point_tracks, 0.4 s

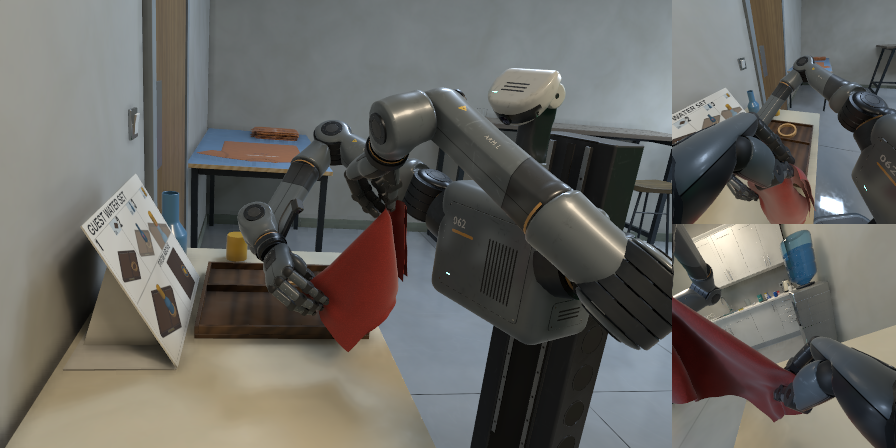R -29 137 964, 75 66 -4, -24 21 -95, 0, tips 17 39 123, 24 53 125, 6 50 125, -13 47 121. L 87 -39 914, 30 73 62, 67 30 -68, 0, tips 16 -38 123, 24 -50 125, 6 -49 125, -13 -48 121. Base. Camera 543, 9 -96 -28
0: (269.9, 254.5, 0.969)
1: (320.6, 296.0, 0.973)
2: (317.7, 299.9, 0.954)
3: (0.017, 0.039, 0.123)
4: (0.024, 0.053, 0.125)
5: (0.006, 0.050, 0.125)
6: (-0.013, 0.047, 0.121)
10: (366.6, 143.6, 0.840)
11: (389.3, 202.1, 0.907)
12: (380.8, 199.0, 0.921)
13: (0.016, -0.038, 0.123)
14: (0.024, -0.050, 0.125)
15: (0.006, -0.049, 0.125)
16: (-0.013, -0.048, 0.121)
base: (0.000, 0.000, 0.000)

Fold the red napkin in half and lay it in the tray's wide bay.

0: (250.1, 235.4, 0.935)
1: (290.5, 287.9, 0.957)
2: (288.2, 291.6, 0.938)
3: (0.023, 0.077, 0.102)
4: (0.022, 0.027, 0.112)
5: (0.006, 0.036, 0.118)
10: (369.8, 149.7, 0.854)
11: (386.9, 213.5, 0.909)
12: (379.8, 209.8, 0.924)
13: (0.023, -0.077, 0.102)
14: (0.022, -0.026, 0.112)
15: (0.006, -0.036, 0.117)
16: (-0.012, -0.049, 0.121)
